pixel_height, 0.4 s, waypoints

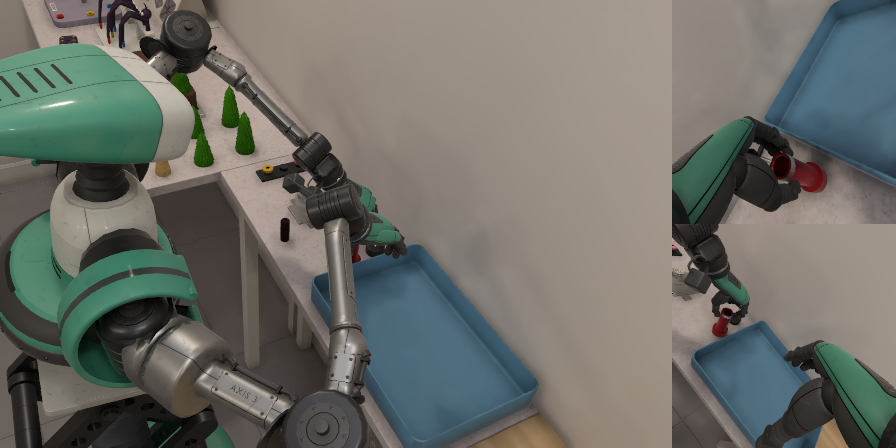R 99 792 789, 0 100 0, 68 0 73, 96, tips 15 -12 123, 21 106 124, 4 106 125, -13 107 122, -28 104 102. L 106 963 1042, -1 100 0, -99 -1 11, 28, tips 15 -22 124, 24 -66 125, 6 -65 126, -10 -40 67, -21 -39 59. Base. Camera 1057, 5 67 74, 100 -7 0

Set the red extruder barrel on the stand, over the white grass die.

R361261266 L353234094500500500482t501482496i499507498m500508496r500500497l500500497 B500500500
